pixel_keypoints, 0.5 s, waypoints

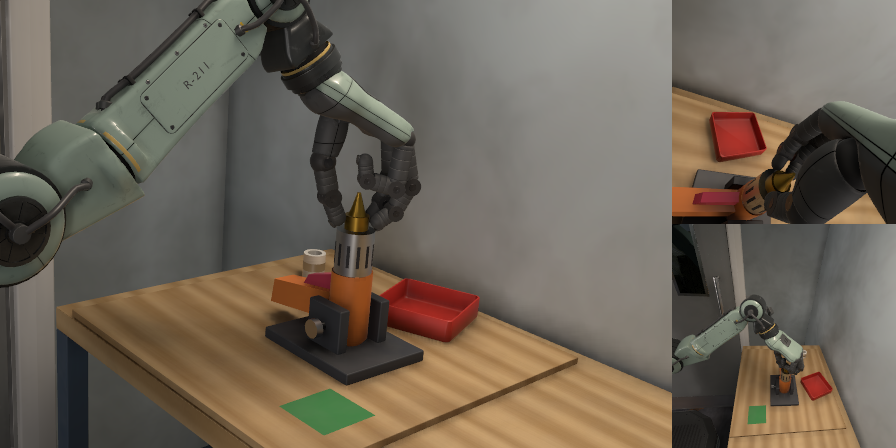R 24 -14 996, -8 95 29, 96 -1 29, 26, tips 20 33 148, 31 78 150, 7 78 150, -14 49 76. Camera 450, 8 -96 -29

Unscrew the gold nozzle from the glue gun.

R530322503505475516537485486t500499500i500495500m501494500r500500504
